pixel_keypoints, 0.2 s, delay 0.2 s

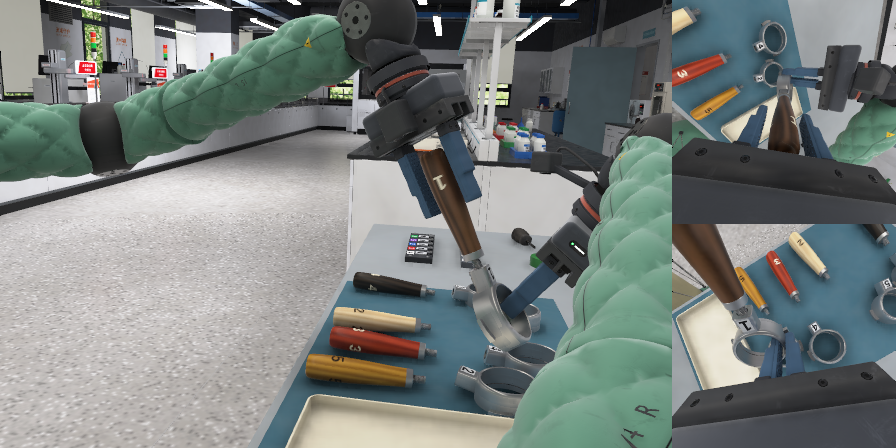R 198 87 638, -53 70 48, 51 -19 84, 7. L 122 -28 624, 37 93 -5, 63 -30 -72, 46. Camera 1218, 3 -97 -22

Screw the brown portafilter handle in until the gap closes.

R758502500675619504680610495 L570308500640443545585476456
